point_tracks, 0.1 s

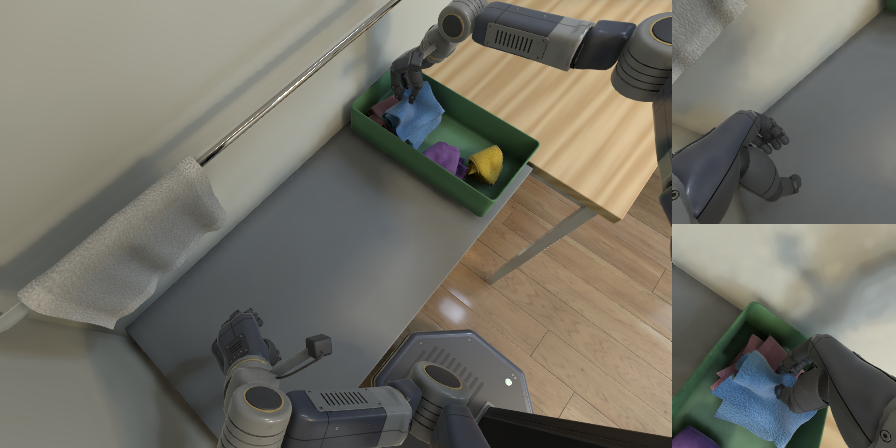R 171 -300 869, 17 57 81, -71 -50 50, 6, tips 13 39 123, 22 59 125, 4 61 125, -13 55 122, -28 56 109. L -122 196 622, 11 34 93, 61 72 -33, 45, tips 15 -17 124, 21 -77 125, 4 -77 125, -12 -77 122, -28 -80 109. Camera 775, -3 -40 -92
0: (406.0, 49.4, 0.773)
1: (411.1, 99.0, 0.863)
2: (402.4, 95.5, 0.876)
3: (0.013, 0.039, 0.123)
4: (0.022, 0.059, 0.125)
5: (0.004, 0.061, 0.125)
6: (-0.013, 0.055, 0.122)
7: (-0.028, 0.056, 0.109)
10: (238.9, 334.2, 0.510)
11: (274.2, 354.0, 0.612)
12: (253.6, 322.5, 0.633)
13: (0.015, -0.017, 0.124)
14: (0.021, -0.077, 0.125)
15: (0.004, -0.077, 0.125)
16: (-0.012, -0.077, 0.122)
17: (-0.028, -0.080, 0.109)

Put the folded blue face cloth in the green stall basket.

0: (401.5, 49.9, 0.784)
1: (406.4, 98.6, 0.875)
2: (399.8, 95.9, 0.885)
3: (0.017, 0.053, 0.118)
4: (0.021, 0.049, 0.122)
5: (0.004, 0.057, 0.123)
6: (-0.013, 0.054, 0.122)
10: (238.9, 334.2, 0.510)
11: (274.2, 353.9, 0.612)
12: (253.6, 322.6, 0.633)
15: (0.004, -0.078, 0.126)
16: (-0.012, -0.078, 0.122)
